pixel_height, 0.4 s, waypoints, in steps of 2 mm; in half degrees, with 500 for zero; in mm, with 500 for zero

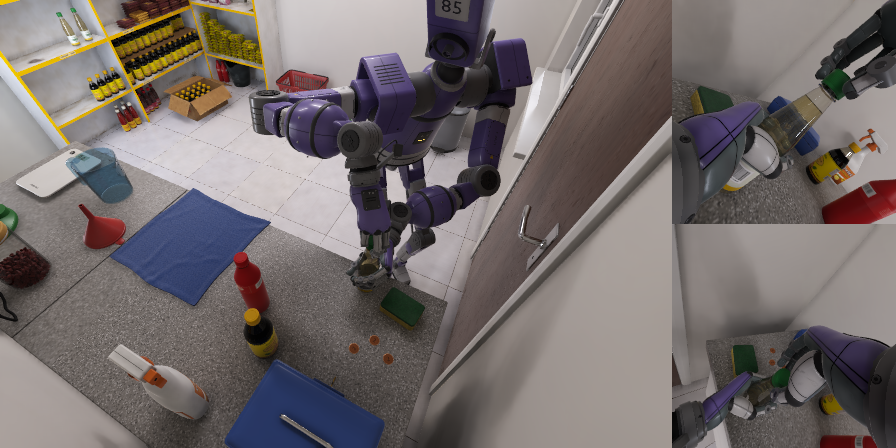R 85 563 428, 0 100 1, 21 1 -98, 35, tips 15 22 125, 23 72 126, 6 72 125, -10 41 66. L 46 682 410, -89 14 -44, -45 0 89, 3, tips 15 -35 122, 21 -59 123, 4 -47 121, -12 -53 120. Camera 1632, 0 76 65, 100 0 0

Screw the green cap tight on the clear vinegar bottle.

R372240534500399500501t500501500i500501500m500500500r500500499 L353275475500500500497t501489497i500505499m500500500r500503499
